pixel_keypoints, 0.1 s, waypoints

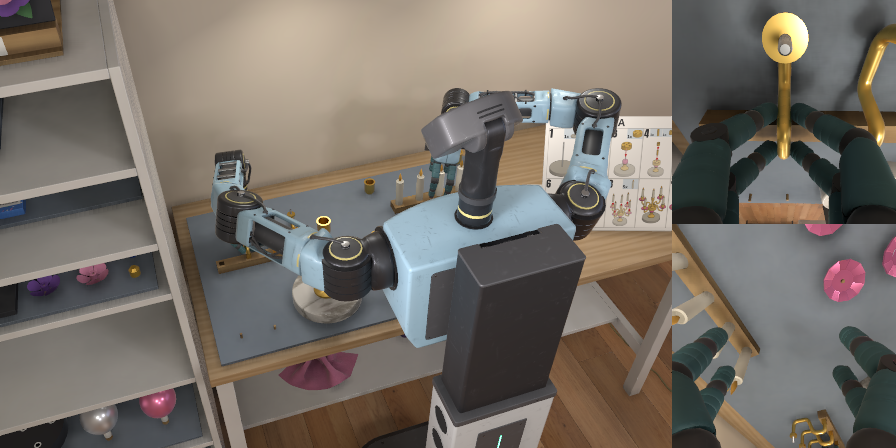R 261 -110 1739, -7 72 69, -12 68 -73, 88, tips 19 -52 131, 19 52 132, -19 51 131, -19 -52 132. L -231 52 1765, 11 89 45, 95 -22 21, 8, tips 19 12 132, 19 -12 132, -19 -12 132, -19 12 132. Base. Camera 1285, -3 -73 -68

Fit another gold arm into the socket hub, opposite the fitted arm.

R610377500602413501602456498t500500500i500501500m500501501r500500500 L402465499413527499405529500t500490495i500517492m500515493r500486493 B500500499
